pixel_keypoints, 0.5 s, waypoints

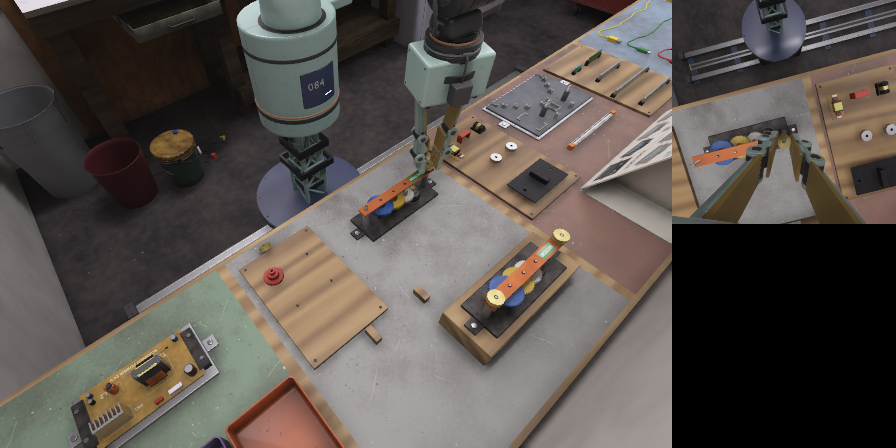R 196 -138 794, 4 61 79, 96 -25 14, 24. Camera 648, -4 -61 -79

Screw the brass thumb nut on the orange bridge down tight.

R601330500583398510599405490
